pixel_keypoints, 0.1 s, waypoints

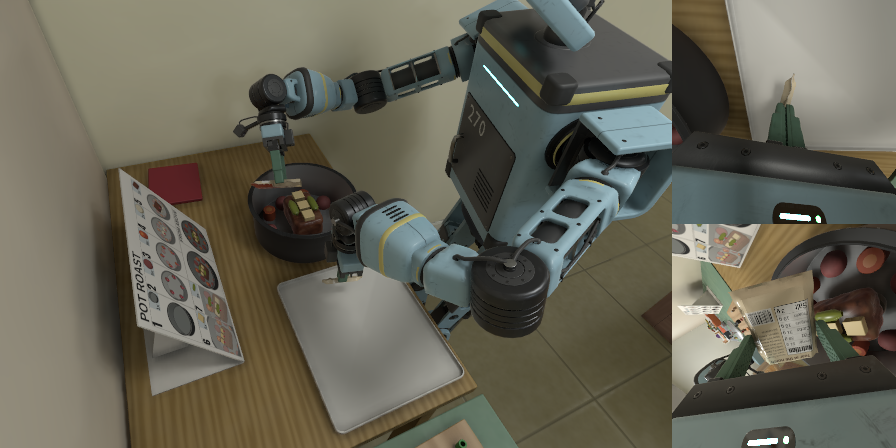R -132 -107 948, 15 99 4, -4 -4 100, 85. L 14 118 900, -9 67 74, 19 74 -64, 0. Base. Camera 808, 8 -68 -72

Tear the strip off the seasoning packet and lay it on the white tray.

R443364497455435502443443485 L510546540506601532503587536 B500500500
